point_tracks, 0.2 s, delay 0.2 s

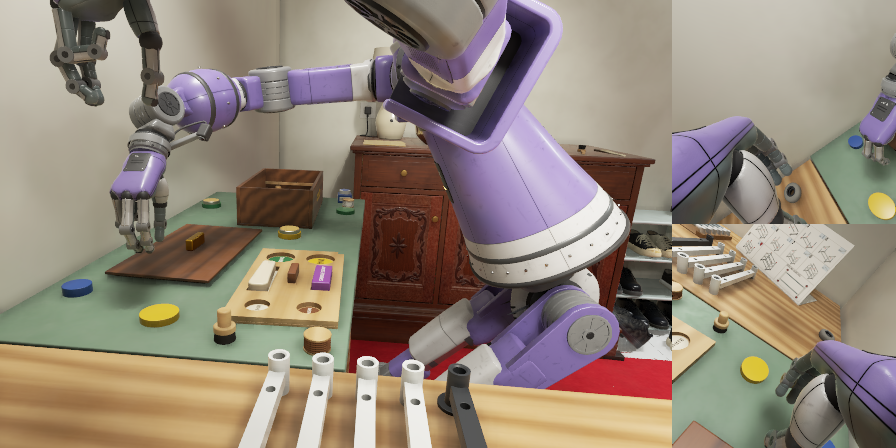R -293 24 710, 1 96 28, -7 28 -96, 38, tips 15 20 124, 24 73 125, 6 73 125, -10 40 65. L -234 -140 471, -3 96 27, 99 6 -9, 45, tips 15 -9 125, 21 -71 127, 4 -67 126, -10 -40 66. Base. Camera 1072, 4 -96 -27
0: (140.4, 162.9, 0.676)
1: (158.8, 232.9, 0.737)
2: (141.9, 244.1, 0.682)
3: (0.015, 0.020, 0.124)
4: (0.024, 0.073, 0.125)
5: (0.006, 0.073, 0.125)
6: (-0.010, 0.040, 0.065)
10: (101.2, -36.9, 0.439)
11: (142.8, 91.4, 0.468)
12: (84.4, 89.5, 0.474)
13: (0.015, -0.009, 0.125)
14: (0.021, -0.071, 0.127)
15: (0.004, -0.067, 0.126)
16: (-0.010, -0.040, 0.066)
base: (0.000, 0.000, 0.000)

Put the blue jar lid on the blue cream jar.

0: (75.7, 159.3, 0.662)
1: (103.5, 232.8, 0.716)
2: (65.2, 240.8, 0.672)
4: (0.024, 0.072, 0.125)
6: (-0.010, 0.040, 0.066)
10: (101.1, -36.9, 0.439)
11: (142.6, 91.5, 0.468)
12: (84.4, 89.5, 0.474)
13: (0.015, -0.009, 0.124)
